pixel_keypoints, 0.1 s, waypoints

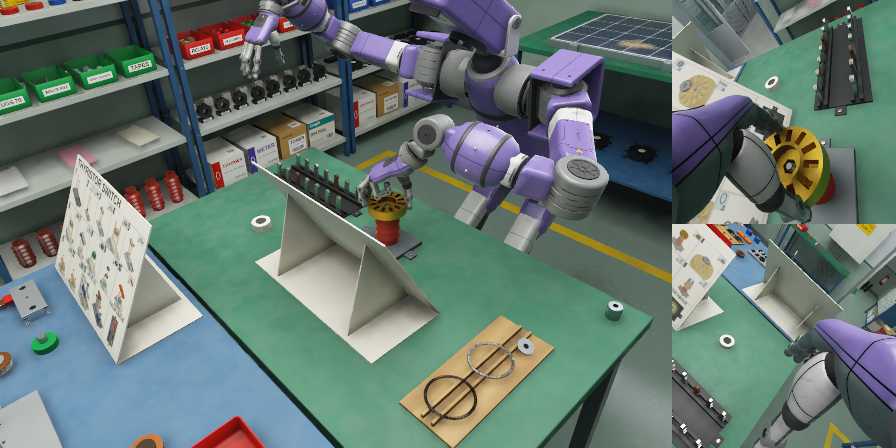R -186 -424 1408, 7 81 58, -58 51 -64, 96, tips 15 -12 123, 21 106 124, 4 106 125, -13 107 122. L 122 -51 1219, 7 82 57, 95 11 -28, 87, tips 15 2 124, 23 -99 126, 6 -100 126, -10 -44 55. Base. Camera 794, -7 -81 -58

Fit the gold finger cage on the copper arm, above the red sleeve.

R425199500445257500417277500 L551399500570469502532463498t502467499i499515502m499516499r500501500 B500500500
